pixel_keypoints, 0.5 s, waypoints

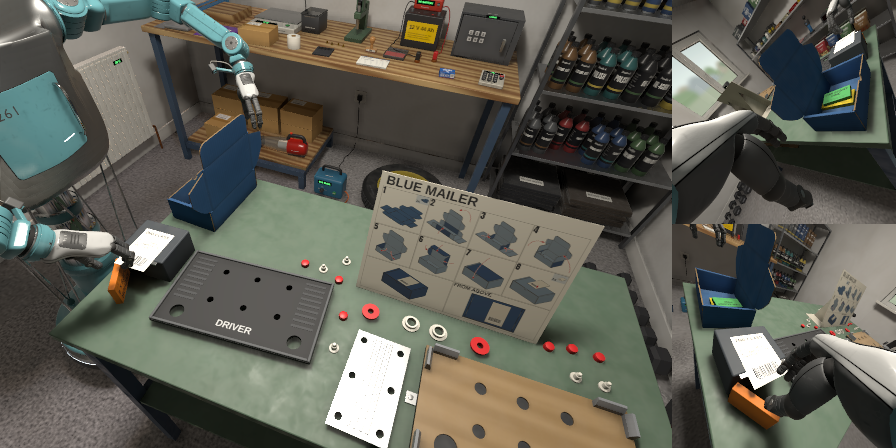R -476 81 746, -11 51 85, 96 -16 22, 36, tips 15 21 125, 21 72 126, 4 72 125. L -271 -335 1133, 2 81 59, -48 -51 72, 80, tips 15 1 124, 21 -94 126, 4 -94 126. Base. Camera 1540, 6 -71 -70

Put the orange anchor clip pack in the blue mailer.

R237557474252586486285579487t500499500i500500500m500500500 L409285500411336503421351497t500500500i500500500m500500500 B500500500
